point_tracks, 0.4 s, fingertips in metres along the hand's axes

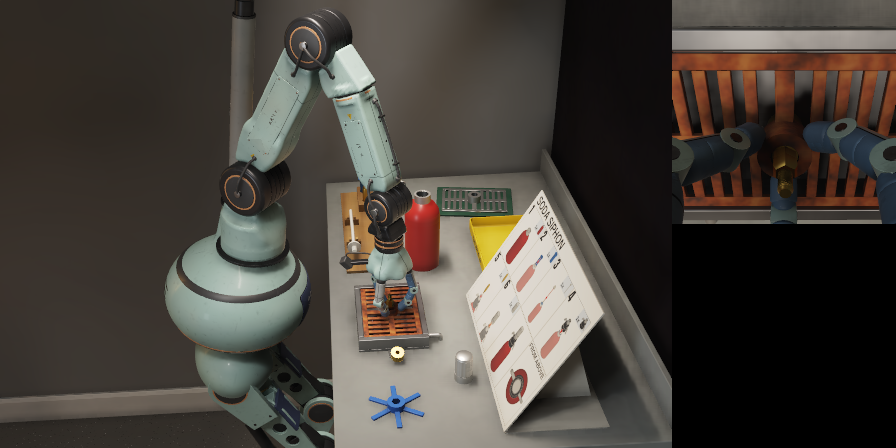R 116 173 1777, 5 85 52, 48 -48 74, 28, tips 0 -22 146, 19 11 147, -20 11 147. Base. Camera 1124, -5 -85 -52
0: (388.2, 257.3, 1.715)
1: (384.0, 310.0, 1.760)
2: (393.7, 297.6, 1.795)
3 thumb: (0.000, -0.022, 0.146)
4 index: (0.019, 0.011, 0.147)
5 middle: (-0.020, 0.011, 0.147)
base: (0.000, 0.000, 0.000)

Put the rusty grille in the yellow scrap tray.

0: (388.1, 242.9, 1.696)
1: (385.5, 294.5, 1.747)
2: (392.0, 286.3, 1.771)
3 thumb: (0.000, 0.003, 0.132)
4 index: (-0.013, -0.007, 0.123)
5 middle: (0.013, -0.008, 0.123)
